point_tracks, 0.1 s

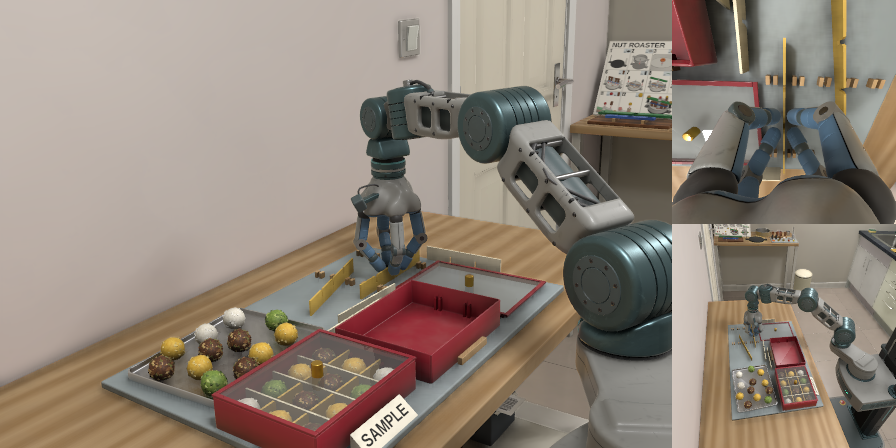R 98 68 1333, 5 95 30, -18 -29 94, 19, tips 0 -19 157, 19 0 157, 0 19 157, -19 0 157. Base. Camera 520, -5 -95 -30
0: (388.1, 196.2, 1.297)
1: (392.8, 264.6, 1.315)
2: (387.3, 257.2, 1.352)
3: (0.000, -0.019, 0.157)
4: (0.019, 0.000, 0.157)
5: (0.000, 0.019, 0.157)
6: (-0.019, 0.000, 0.157)
base: (0.000, 0.000, 0.000)

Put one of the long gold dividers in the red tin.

0: (387.8, 199.4, 1.299)
1: (392.4, 267.7, 1.317)
2: (386.9, 260.1, 1.354)
5: (0.000, 0.020, 0.157)
6: (-0.020, 0.000, 0.157)
